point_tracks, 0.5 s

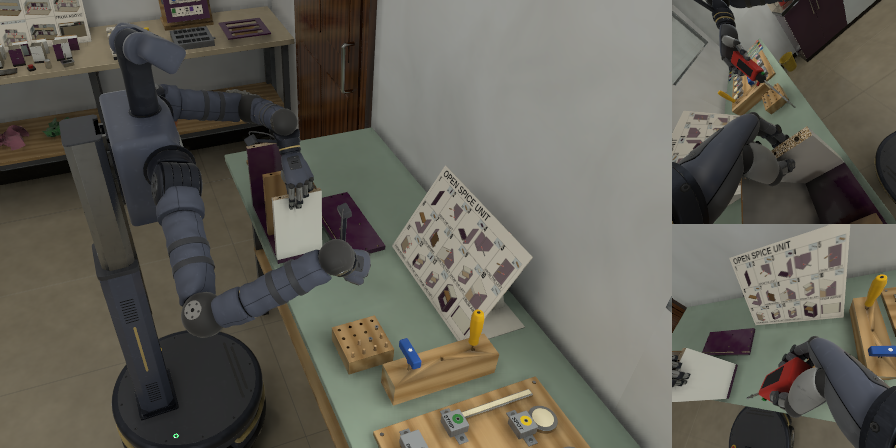R 9 84 1437, -45 8 89, 89 16 43, 35, tips 15 21 124, 20 72 125, 3 72 125, -12 72 122, -28 67 110. L -119 -61 1697, 0 78 63, -35 -59 73, 9, tips 15 -34 124, 24 -58 125, 7 -58 125, -10 -40 63, -21 -39 57. Base. Camera 2086, 1 -78 -63
0: (363.7, 257.3, 1.330)
1: (328.4, 257.0, 1.425)
2: (349.1, 260.2, 1.449)
3: (0.015, 0.021, 0.124)
4: (0.020, 0.072, 0.125)
5: (0.003, 0.072, 0.125)
6: (-0.012, 0.072, 0.122)
7: (-0.028, 0.067, 0.110)
10: (290.4, 165.0, 1.622)
11: (290.6, 198.3, 1.708)
12: (293.8, 204.2, 1.686)
13: (0.015, -0.034, 0.124)
14: (0.024, -0.058, 0.125)
15: (0.007, -0.058, 0.125)
16: (-0.010, -0.040, 0.063)
17: (-0.021, -0.039, 0.057)
base: (0.000, 0.000, 0.000)

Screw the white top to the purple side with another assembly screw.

0: (363.5, 256.8, 1.330)
1: (331.0, 257.0, 1.428)
2: (346.2, 259.4, 1.445)
3: (0.019, 0.071, 0.099)
4: (0.020, 0.041, 0.114)
5: (0.005, 0.055, 0.119)
6: (-0.011, 0.065, 0.120)
7: (-0.028, 0.068, 0.109)
10: (282.4, 137.7, 1.640)
11: (285.8, 176.9, 1.707)
12: (287.8, 179.6, 1.690)
13: (0.022, -0.080, 0.094)
14: (0.018, -0.032, 0.112)
15: (0.004, -0.033, 0.110)
16: (-0.010, -0.041, 0.057)
17: (-0.021, -0.040, 0.052)
